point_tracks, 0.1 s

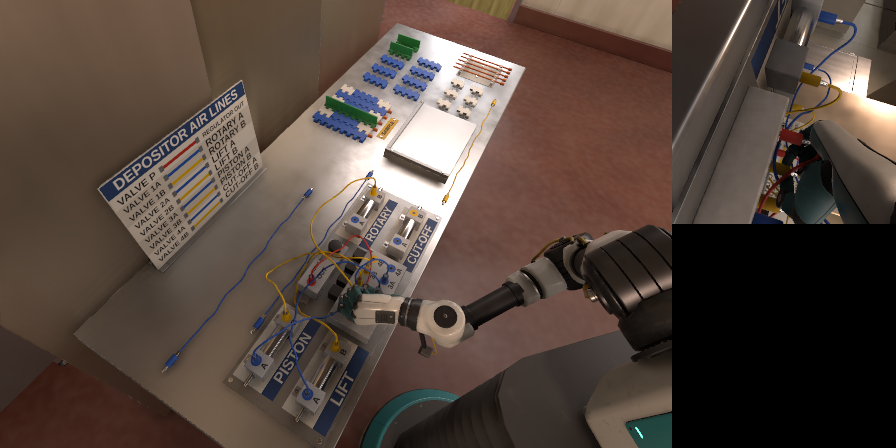R 31 152 855, -49 -43 76, -87 29 -39, 0, tips 13 36 105, 18 58 109, 7 45 63, -10 42 56, -22 42 51. Base. Camera 1688, 7 -58 -81
0: (378.8, 323.3, 0.764)
1: (352.3, 288.2, 0.859)
2: (344.7, 291.4, 0.851)
3: (0.013, 0.036, 0.105)
4: (0.018, 0.058, 0.109)
5: (0.007, 0.045, 0.063)
6: (-0.010, 0.042, 0.056)
7: (-0.022, 0.042, 0.051)
base: (0.000, 0.000, 0.000)

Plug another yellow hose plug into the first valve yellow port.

0: (377.9, 323.4, 0.776)
1: (352.3, 288.5, 0.871)
2: (344.8, 291.7, 0.864)
3: (0.021, 0.059, 0.090)
4: (0.024, 0.033, 0.090)
6: (-0.011, 0.042, 0.056)
